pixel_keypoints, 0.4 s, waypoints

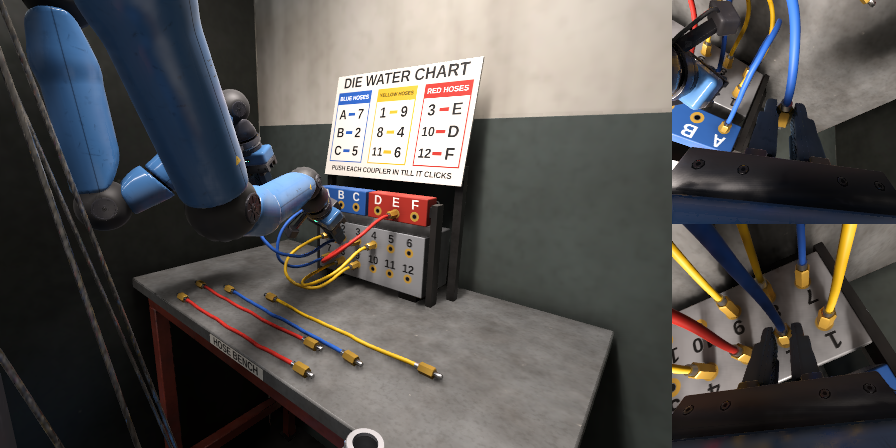R 1 32 974, 32 54 78, -72 -40 57, 18. L -174 -73 909, 23 80 56, -94 3 35, 18. Base. Camera 384, 1 -97 -22

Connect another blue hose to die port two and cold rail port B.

R487478508505518513500513503 L413390501427455498434454505
